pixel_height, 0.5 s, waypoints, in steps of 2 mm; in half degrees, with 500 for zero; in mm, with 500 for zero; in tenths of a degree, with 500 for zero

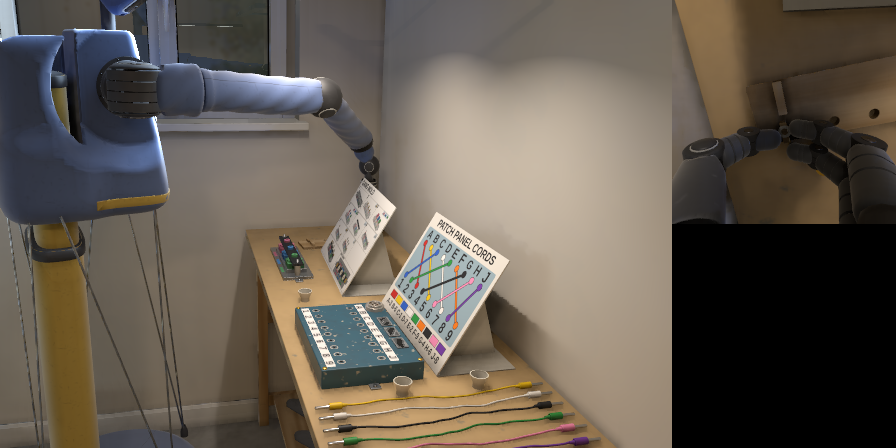R 130 688 2309, 0 100 0, -100 0 -7, 7, tips 0 -15 159, 15 15 160, -15 14 160. Base. Camera 1566, 1 27 96, 100 -2 0

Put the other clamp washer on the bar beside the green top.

R366233439500500500494t500503498i500497499m500496499
